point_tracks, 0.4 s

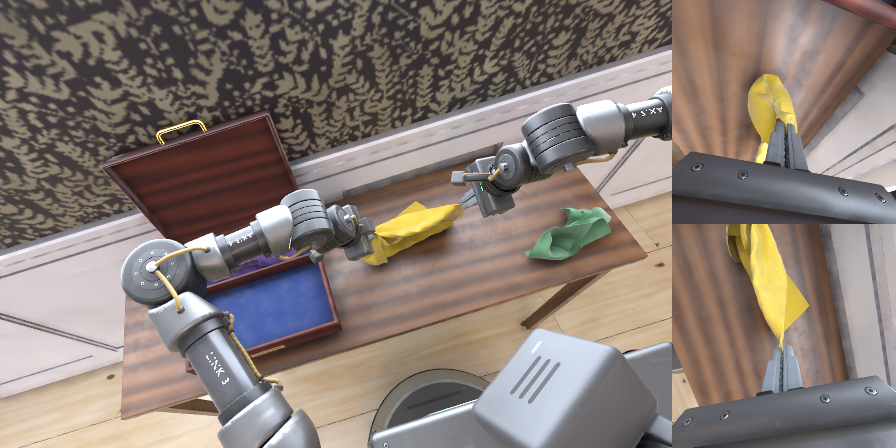R 296 -49 825, -14 27 95, -25 -94 23, 2. L 76 26 866, 42 8 90, -34 -91 24, 3. Base. Camera 883, -15 -49 -86
0: (495.3, 181.4, 0.711)
1: (467.5, 205.8, 0.823)
2: (464.2, 196.9, 0.828)
10: (347.1, 231.3, 0.758)
11: (365.4, 229.8, 0.869)
12: (368.8, 238.5, 0.863)
base: (0.000, 0.000, 0.000)

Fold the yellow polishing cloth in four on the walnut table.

0: (503.5, 210.9, 0.726)
1: (476.4, 233.4, 0.836)
2: (473.2, 225.4, 0.841)
10: (357.1, 248.6, 0.770)
11: (373.0, 248.1, 0.881)
12: (376.0, 255.8, 0.876)
